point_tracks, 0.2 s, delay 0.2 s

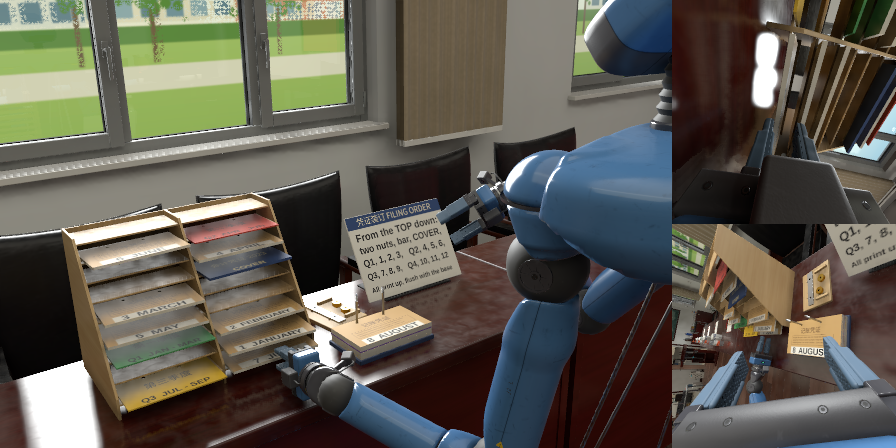R 266 9 1545, -84 52 17, 44 47 77, 94. L -114 291 1431, -53 -13 84, -9 -97 -21, 26. Base. Camera 1509, -3 -95 -30
0: (494.4, 200.2, 1.525)
1: (441.4, 215.3, 1.501)
2: (456.4, 238.1, 1.588)
10: (310.0, 375.6, 1.330)
11: (281.3, 347.6, 1.426)
12: (283.5, 367.6, 1.436)
base: (0.000, 0.000, 0.000)

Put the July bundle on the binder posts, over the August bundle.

0: (494.3, 200.2, 1.525)
1: (441.3, 215.4, 1.501)
2: (456.4, 238.1, 1.588)
10: (302.8, 372.7, 1.356)
11: (275.1, 345.3, 1.452)
12: (277.3, 365.0, 1.461)
